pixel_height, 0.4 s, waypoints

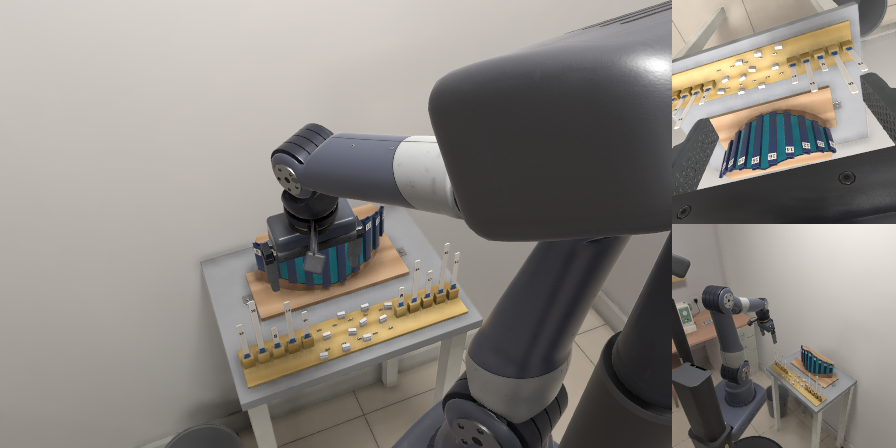R -59 629 574, -5 99 15, -94 1 -35, 110. Base. Camera 976, -3 68 73, 100 4 0

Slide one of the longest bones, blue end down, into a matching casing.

R310273341501504501500
